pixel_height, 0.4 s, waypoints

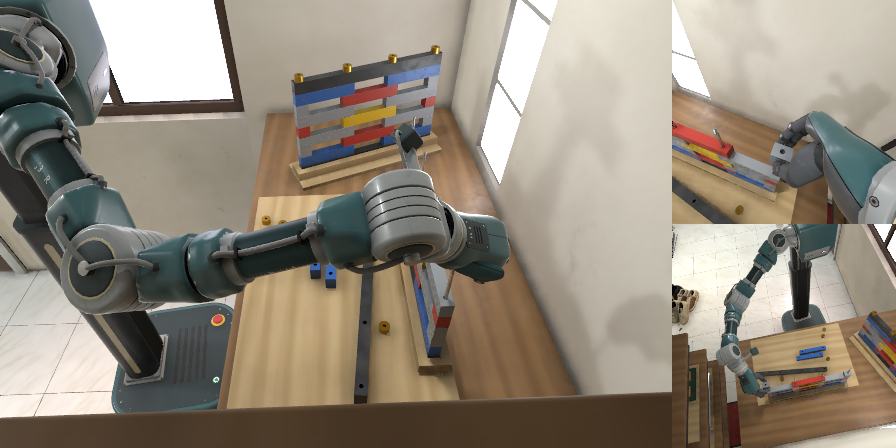R 160 446 398, -1 90 43, 100 -2 4, 17, tips 14 30 124, 23 62 125, 6 62 125, -10 43 56, -22 42 51. Base. Camera 743, -1 70 72, 100 2 0

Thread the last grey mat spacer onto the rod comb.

R458250301499503501486t501515495i499493498m500493497r500499500l501500500 B499500500
